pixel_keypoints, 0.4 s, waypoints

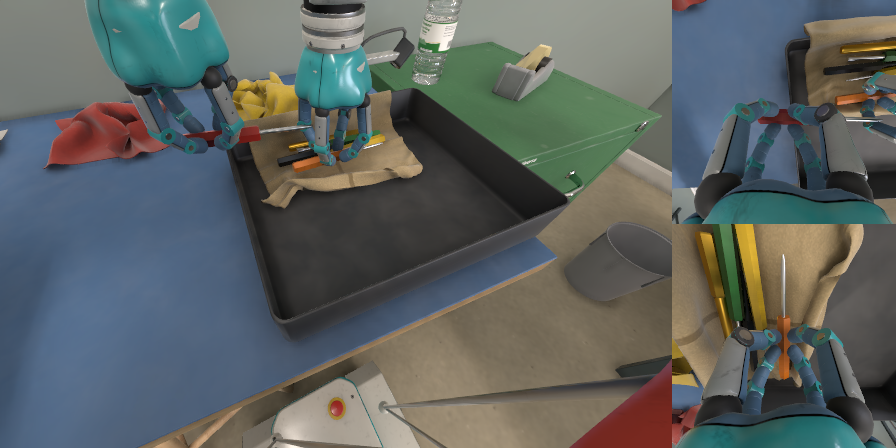R -2 -100 351, 0 63 78, -34 73 -59, 14, tips 0 -13 121, 14 0 122, 0 14 122, -14 0 122. L -134 -95 268, -9 44 89, 48 -76 43, 16, tips 0 15 123, 17 0 123, 0 -14 123, -15 0 122. Base. Head -26 52. Camera 253, 0 -62 -78

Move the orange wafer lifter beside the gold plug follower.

R498239497500384486496396509t500509496i482500489m500482490r517500490 L306151501380355489366373513t500485492i478500487m500521487r523500485 B500500500
